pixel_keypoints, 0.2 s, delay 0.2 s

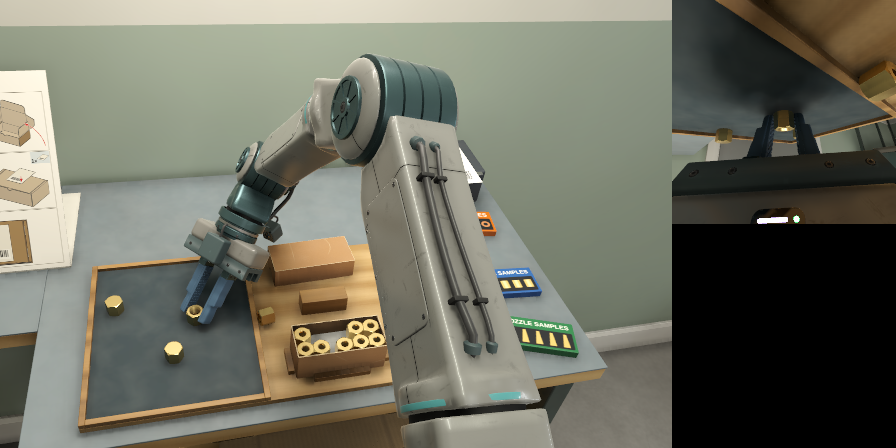R -200 124 875, -45 89 3, 82 42 -38, 24. Base. Camera 1509, 9 -76 -65

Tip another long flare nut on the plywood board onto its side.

R382510453350612489369631492 B500500500
